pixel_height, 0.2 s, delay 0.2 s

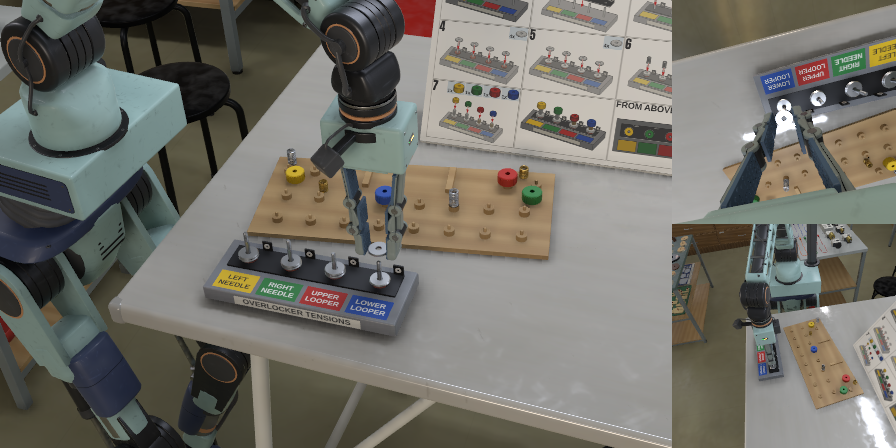R -12 770 912, 0 100 0, -94 0 34, 26. Base. Camera 870, -5 63 77, 100 8 0

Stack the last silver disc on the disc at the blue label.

R376242093500500500494 B500500500
